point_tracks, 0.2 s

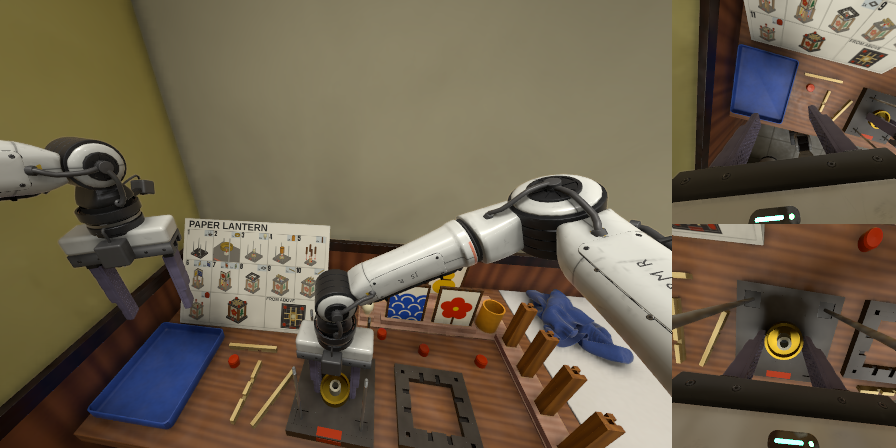R -2 332 496, 0 87 50, 99 8 -13, 61. L -320 146 441, 0 87 50, 96 -14 23, 80. Base. Camera 1373, 0 -87 -50
0: (334.3, 349.7, 0.436)
1: (314.9, 382.1, 0.501)
2: (353.9, 388.8, 0.490)
10: (131.2, 249.9, 0.381)
11: (189.3, 297.8, 0.452)
12: (126.9, 309.5, 0.429)
base: (0.000, 0.000, 0.000)

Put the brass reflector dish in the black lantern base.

0: (334.2, 350.1, 0.437)
1: (312.4, 381.9, 0.503)
2: (356.6, 389.5, 0.490)
